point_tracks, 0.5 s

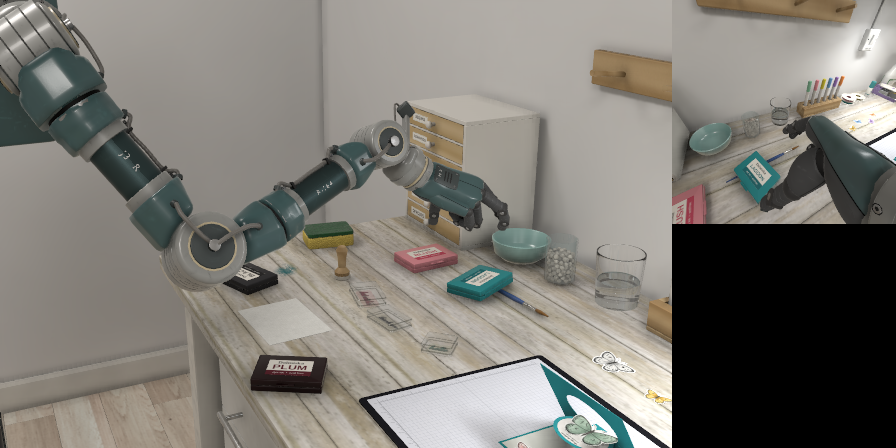R 216 -8 1370, 26 62 74, 94 2 -34, 96, tips 15 -10 124, 24 103 125, 7 104 126, -9 41 66, -22 39 59. Camera 605, -1 -94 -33
0: (455.1, 169.9, 1.280)
1: (431.6, 217.7, 1.390)
2: (501.7, 218.8, 1.350)
3: (0.015, -0.010, 0.124)
4: (0.024, 0.103, 0.125)
5: (0.007, 0.104, 0.126)
6: (-0.009, 0.041, 0.066)
7: (-0.022, 0.039, 0.059)

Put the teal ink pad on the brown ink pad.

0: (442.9, 197.8, 1.345)
1: (440.7, 240.9, 1.457)
2: (498.9, 249.0, 1.381)
4: (0.024, 0.104, 0.126)
5: (0.007, 0.103, 0.125)
7: (-0.021, 0.039, 0.059)
